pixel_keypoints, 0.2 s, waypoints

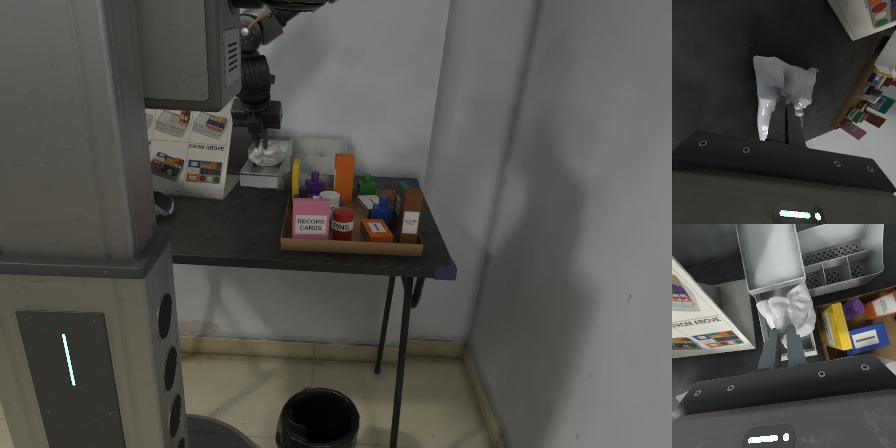R -185 -202 1201, -3 56 83, 100 6 -1, 10. L -468 -67 1109, 57 73 39, 82 -55 -16, 2. Base. Camera 1193, 6 -91 -41

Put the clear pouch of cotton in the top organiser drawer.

R420336506420391503429391503 L257394500299452501294458500 B500500500
